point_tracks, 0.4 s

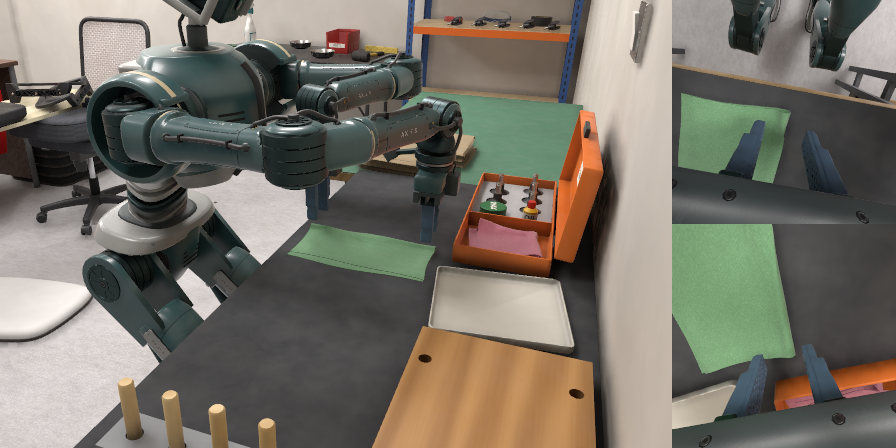R 169 11 1051, 0 90 43, 33 -40 85, 38. L -35 -30 1133, 0 91 42, 39 -39 84, 40. Base. Camera 494, 1 -91 -42
0: (433.3, 166.4, 1.000)
1: (425.0, 235.6, 1.026)
2: (431.2, 222.3, 1.076)
10: (316.6, 148.8, 1.083)
11: (323.5, 202.2, 1.159)
12: (310.7, 213.3, 1.108)
base: (0.000, 0.000, 0.000)

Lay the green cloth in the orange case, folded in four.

0: (418.9, 162.8, 0.959)
1: (415.4, 235.7, 0.983)
2: (413.3, 220.9, 1.037)
10: (324.9, 139.5, 1.078)
11: (335.1, 195.1, 1.148)
12: (315.5, 204.0, 1.105)
